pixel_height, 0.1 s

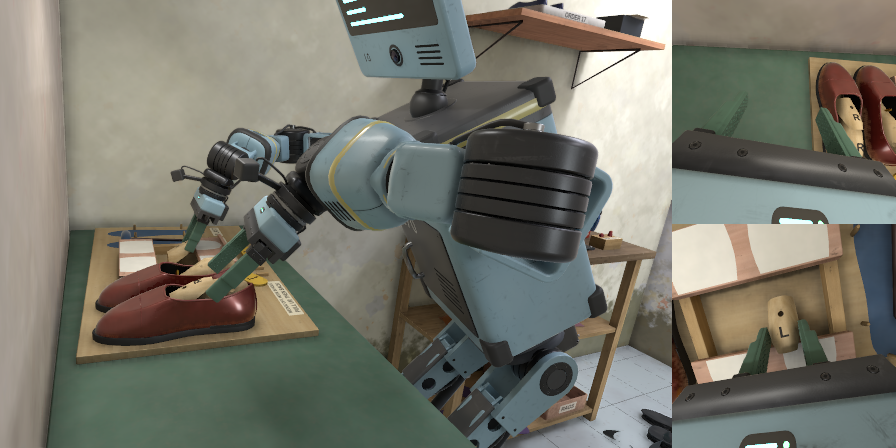R -298 360 1030, -35 93 -13, -40 -2 91, 36. L -134 253 602, -65 74 -15, -23 0 97, 87. Base. Camera 423, 3 26 96, 99 -11 0

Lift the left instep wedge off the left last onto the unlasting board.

R188242064500500500517 L217275169 B500500500
